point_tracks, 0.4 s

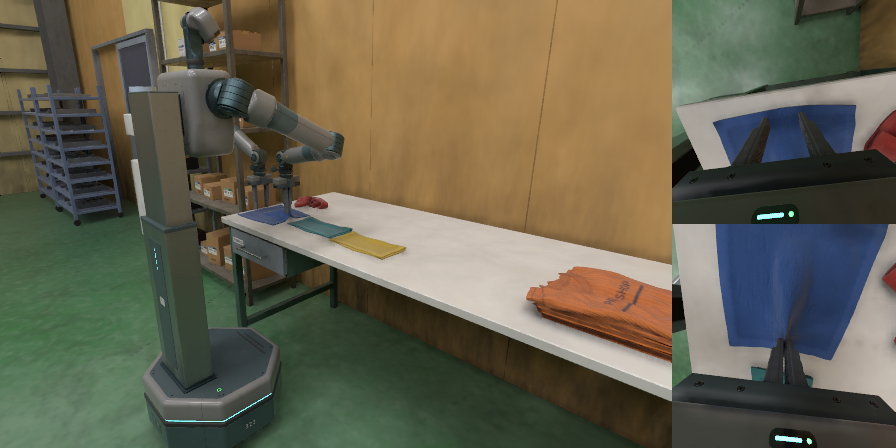R -236 -67 1941, 1 96 29, 72 -21 66, 4. L -396 -96 2106, 0 96 29, 72 -20 67, 54. Base. Camera 1356, -1 -96 -30
0: (285.8, 185.3, 1.906)
1: (284.9, 209.9, 1.933)
2: (288.8, 208.9, 1.949)
10: (259.2, 182.6, 2.071)
11: (266.2, 203.7, 2.130)
12: (254.5, 206.1, 2.081)
base: (0.000, 0.000, 0.000)

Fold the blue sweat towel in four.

0: (285.8, 185.3, 1.906)
1: (285.2, 209.8, 1.934)
2: (288.5, 209.1, 1.948)
10: (259.4, 185.1, 2.075)
11: (266.4, 206.1, 2.134)
12: (254.7, 208.5, 2.084)
